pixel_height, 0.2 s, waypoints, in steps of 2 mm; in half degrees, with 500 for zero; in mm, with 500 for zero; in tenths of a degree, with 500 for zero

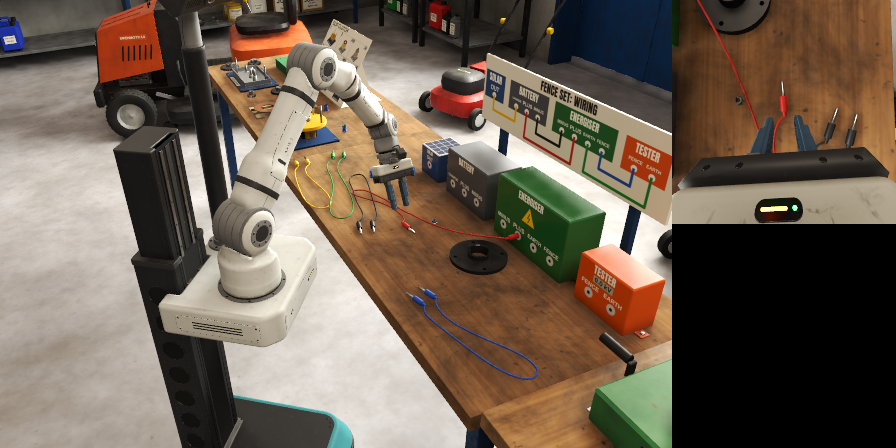R 144 888 1535, 19 91 -38, -89 0 -45, 28. Base. Camera 1801, -2 53 85, 100 5 0

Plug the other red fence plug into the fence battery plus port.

R400206453 B500500500
